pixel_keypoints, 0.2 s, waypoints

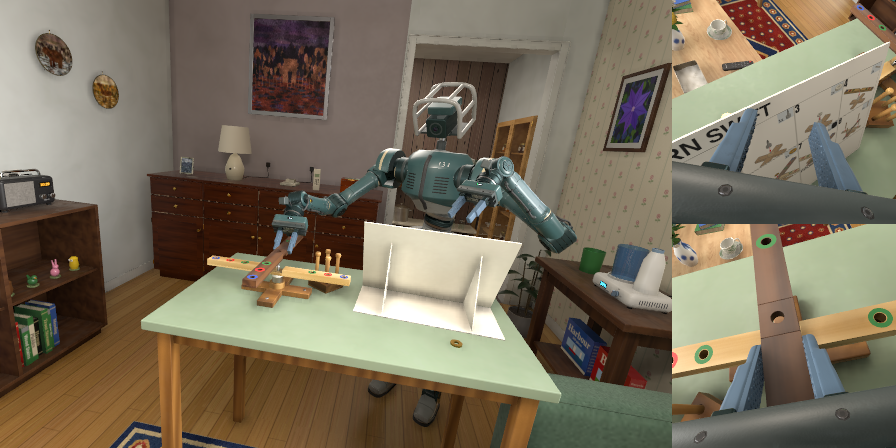R -171 80 1084, -17 80 -58, -98 -11 13, 36. L 355 -25 956, -67 68 -29, -59 -25 77, 50. Base. Camera 1264, 9 -97 -24

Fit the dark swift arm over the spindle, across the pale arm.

R455494501450538503443537499 L646444500 B500500500
